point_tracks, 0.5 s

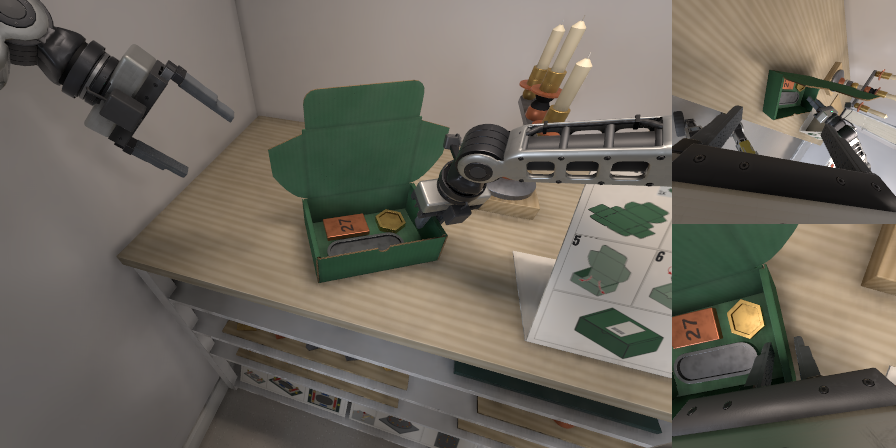R 183 -8 601, -7 41 91, 98 -15 15, 29. L -197 -120 448, 66 41 63, 72 -58 -37, 110. Base. Head -12 46. Camera 482, 0 -70 -72
0: (454.7, 187.3, 0.492)
1: (416.8, 221.1, 0.598)
2: (440.2, 217.3, 0.605)
10: (107.2, 83.7, 0.372)
11: (226.1, 108.6, 0.424)
12: (176.4, 169.7, 0.473)
base: (0.000, 0.000, 0.000)
head: (-0.210, 0.801)

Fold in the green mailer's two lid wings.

0: (454.7, 187.3, 0.492)
1: (420.8, 220.4, 0.599)
2: (436.2, 217.9, 0.604)
10: (107.1, 83.5, 0.372)
11: (226.1, 108.6, 0.424)
12: (176.3, 169.7, 0.472)
head: (-0.212, 0.801)
